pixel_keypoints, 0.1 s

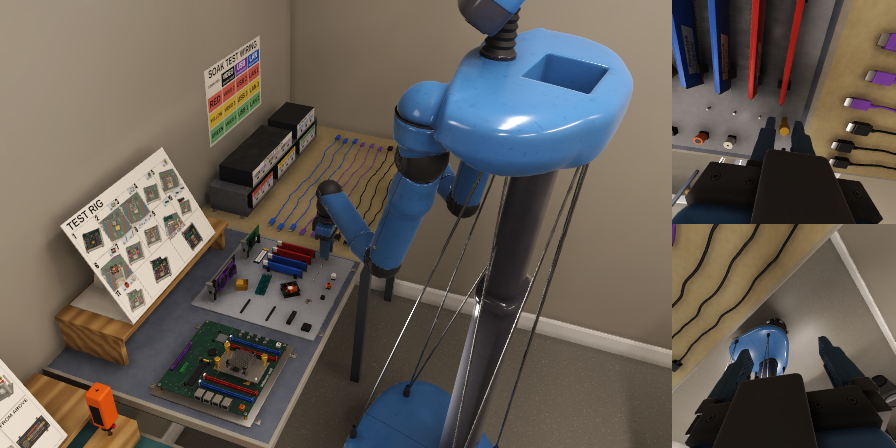R 269 -128 2080, -5 82 58, 77 -33 55, 94. L -30 87 1856, -5 81 58, 33 -53 78, 25. Base. Camera 1178, 5 -82 -58

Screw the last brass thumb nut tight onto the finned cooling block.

R578401500 L491494501 B500500500
